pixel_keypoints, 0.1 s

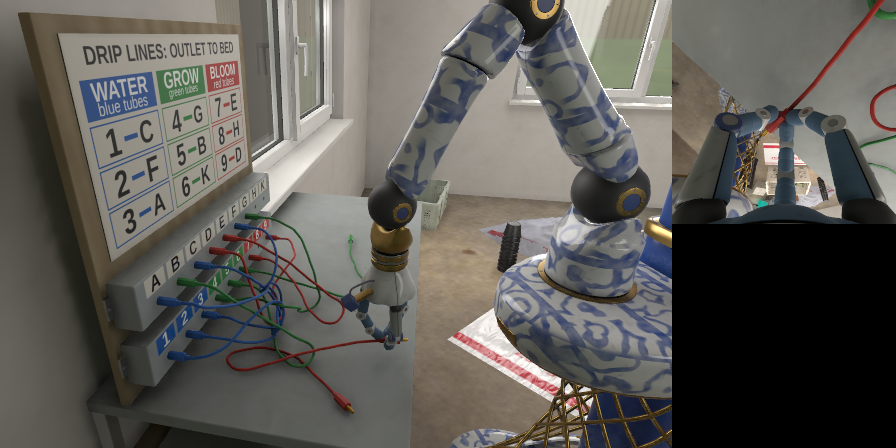R 88 198 758, 1 91 42, -22 -41 89, 7, tips 0 -16 146, 8 7 144, -5 7 143. Base. Camera 529, 0 -92 -40

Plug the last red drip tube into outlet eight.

R556566526556656530551646521t500515493i488491492m509490493 B500500500
